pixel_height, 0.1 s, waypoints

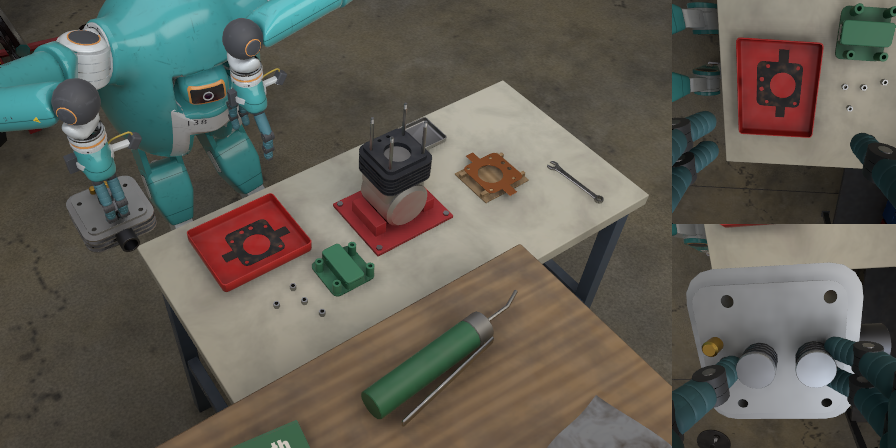R -413 1001 942, -3 100 5, 54 5 -84, 56, tips 0 -38 145, 12 36 147, -12 35 147. L -171 1043 1156, 0 100 1, 55 1 -83, 95, tips 0 57 145, 12 -55 147, -12 -55 146. Base. Camera 1374, 0 75 66, 100 1 0

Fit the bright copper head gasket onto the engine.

R107197378500500499486t500527492i500478495m500479495 L254135332500500500499t500500500i500500499m500500500 B522591500
